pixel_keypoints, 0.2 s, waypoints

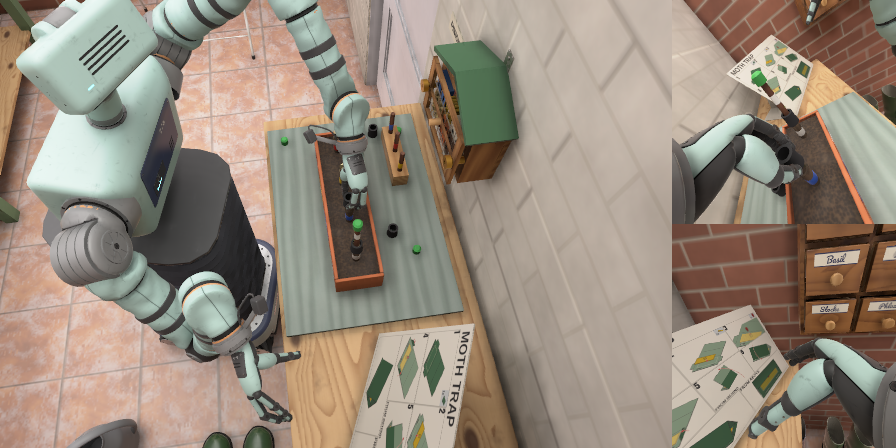R -76 270 775, 76 37 54, -14 90 -42, 81, tips 13 -10 103, 18 89 104, 3 90 105. L 29 -54 1019, -14 56 82, -45 -77 45, 18, tips 13 -24 104, 21 -53 106, 5 -54 105. Base. Camera 1857, -2 -44 -90

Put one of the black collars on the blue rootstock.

R391718500 L521414512509462508514473515t501490498i498505498m500505498 B500500500
